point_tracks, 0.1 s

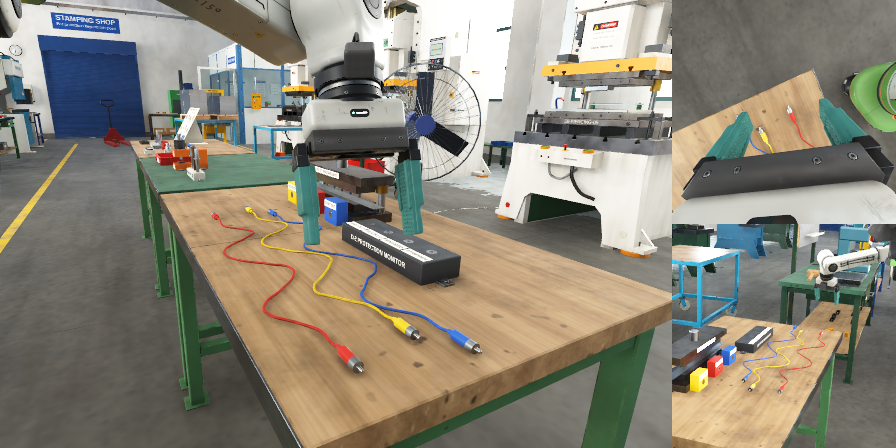R 27 4 406, 10 99 -3, -97 9 -24, 94. Base. Camera 295, 1 -96 -28
0: (350.2, 107.6, 0.409)
1: (415.1, 221.5, 0.419)
2: (306.0, 232.1, 0.392)
base: (0.000, 0.000, 0.000)

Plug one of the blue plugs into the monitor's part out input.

0: (385.8, 123.1, 0.456)
1: (436.4, 223.9, 0.452)
2: (375.0, 232.7, 0.430)
